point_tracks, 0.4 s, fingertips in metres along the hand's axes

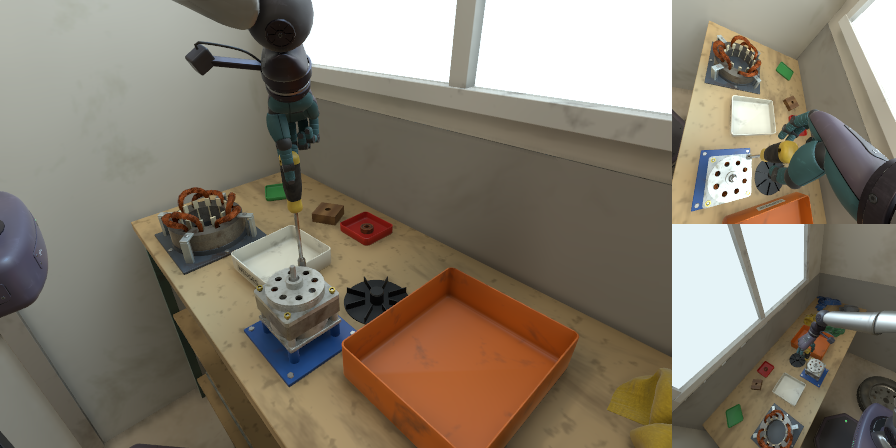R -74 -88 606, 8 91 40, -12 -39 91, 44, tips 15 18 125, 23 76 125, 6 77 125, -10 40 66, -21 39 59. Base. Camera 1360, -5 -86 -51
0: (278.0, 89.6, 0.558)
1: (288.8, 173.8, 0.577)
2: (288.6, 163.5, 0.635)
3 thumb: (0.015, 0.018, 0.125)
4 index: (0.023, 0.076, 0.125)
5 middle: (0.006, 0.077, 0.125)
6 ring: (-0.010, 0.040, 0.066)
7 little: (-0.021, 0.039, 0.059)
base: (0.000, 0.000, 0.000)

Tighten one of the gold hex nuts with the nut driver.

0: (279.7, 95.3, 0.546)
1: (307.2, 174.6, 0.595)
2: (272.8, 170.0, 0.619)
